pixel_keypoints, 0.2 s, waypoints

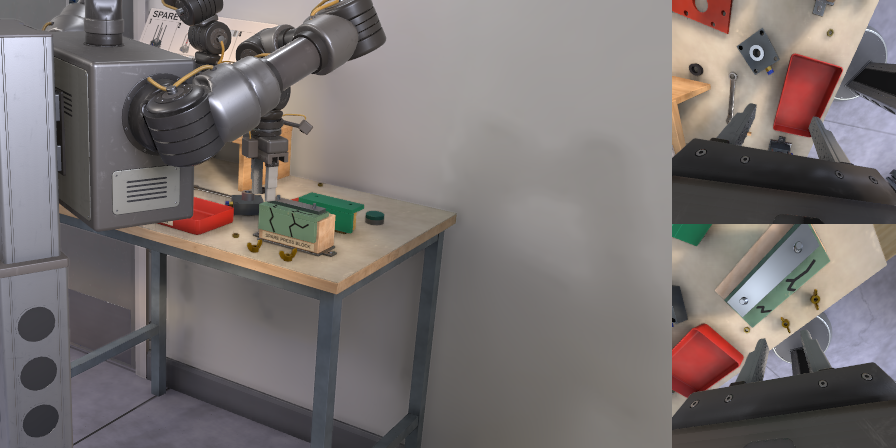R -148 -67 1823, -6 95 32, 54 30 -79, 46. L -287 -209 1999, -6 95 32, -51 24 -83, 75. Base. Camera 649, 7 -95 -32

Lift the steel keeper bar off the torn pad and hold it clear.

R440361508436441510441454505 L373280500 B500500500
